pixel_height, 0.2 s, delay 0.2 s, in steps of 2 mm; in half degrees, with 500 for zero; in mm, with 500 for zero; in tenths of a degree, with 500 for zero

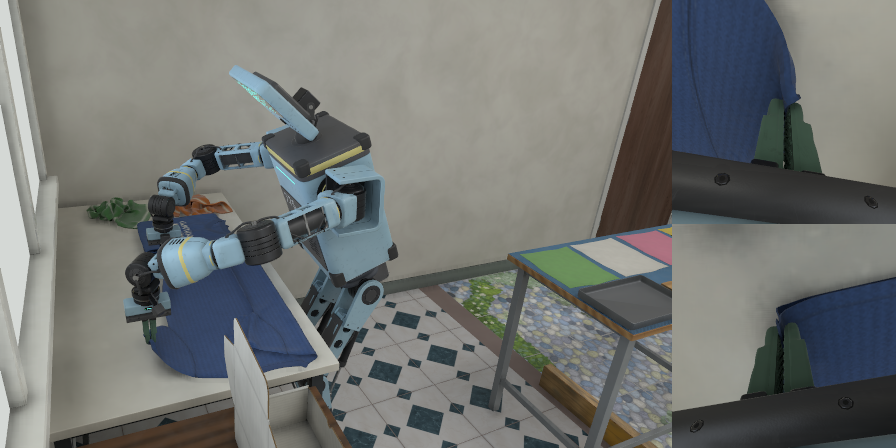R -556 930 1709, 0 100 -1, 91 1 41, 3. L -449 894 1202, 0 100 0, -91 0 -42, 4. Base. Camera 1769, 2 40 91, 100 -6 0

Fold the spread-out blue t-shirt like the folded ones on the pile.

R167255427500500500499 L159319463500500500497 B500500500
